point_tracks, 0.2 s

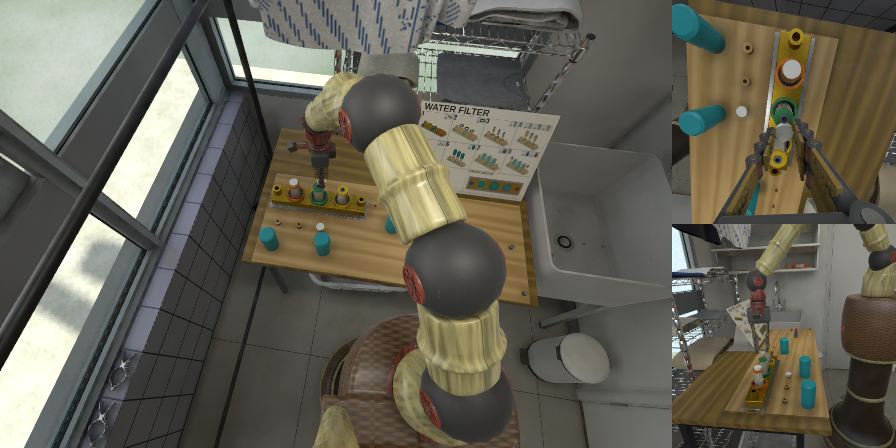R -49 -151 1077, 0 44 90, -4 -90 44, 27. Base. Camera 1070, 0 -44 -90
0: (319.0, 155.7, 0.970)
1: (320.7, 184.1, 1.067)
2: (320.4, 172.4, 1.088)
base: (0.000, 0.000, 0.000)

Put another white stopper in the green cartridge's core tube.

0: (317.1, 156.5, 0.973)
1: (318.9, 181.5, 1.076)
2: (318.8, 176.2, 1.086)
